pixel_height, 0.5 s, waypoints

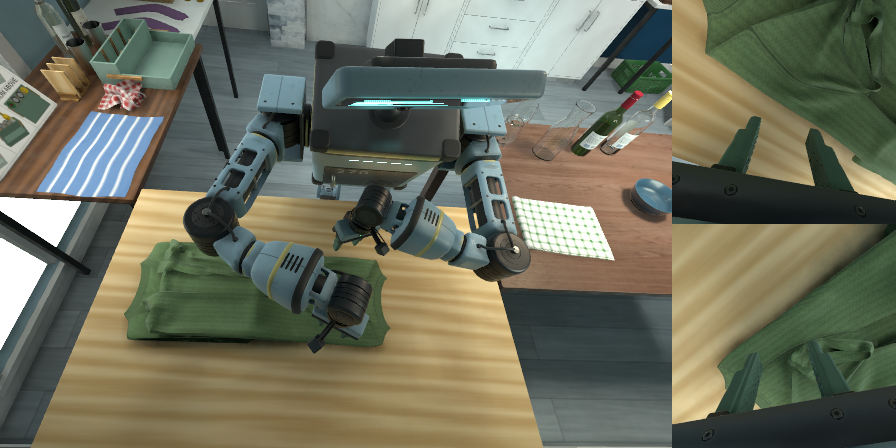R 59 754 170, -7 100 -2, -90 -6 44, 49. L 93 755 399, -19 98 4, -90 -15 -40, 49. Base. Camera 890, 7 85 52, 100 -9 0

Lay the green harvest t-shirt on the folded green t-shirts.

R341330125498538507494 L356243123508463517493 B500500500
